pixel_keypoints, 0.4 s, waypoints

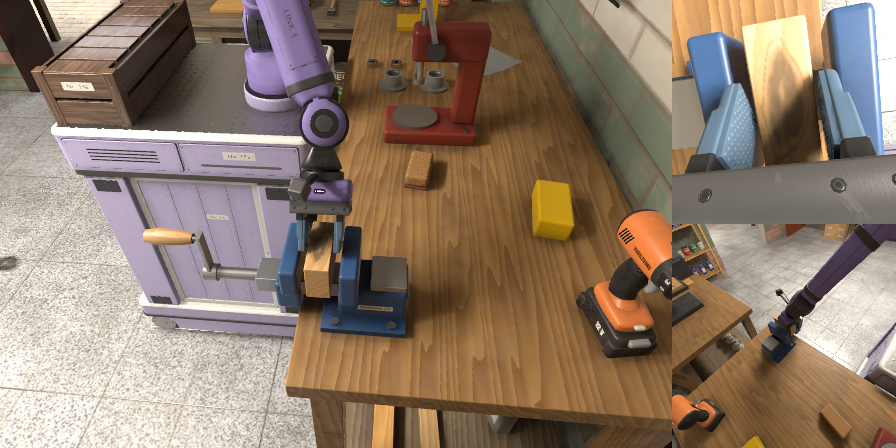R -25 31 748, -3 99 15, -99 -4 10, 45. Camera 1584, -2 -72 -69

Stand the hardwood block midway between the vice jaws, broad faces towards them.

R460376451489494446437491471
